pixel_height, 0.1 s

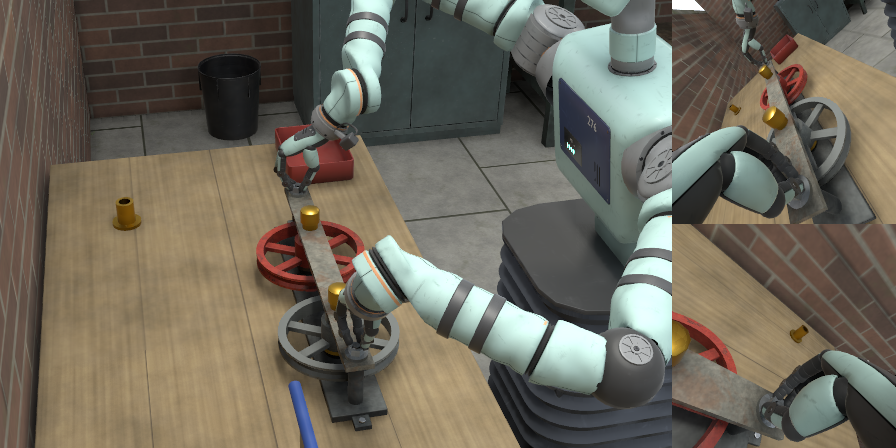R -62 860 1485, 1 100 0, -99 1 14, 7, tips 20 32 102, 16 52 104, 2 51 104. L 35 855 1055, 1 100 0, 44 -1 -90, 3, tips 17 -33 102, 18 -47 103, 3 -51 104. Base. Camera 970, 0 53 85, 100 0 0

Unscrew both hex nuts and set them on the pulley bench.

R297184109499447500493t493521489i501483493m501495498 L357343111500444501497t498486494i499510496m501505499 B500500500
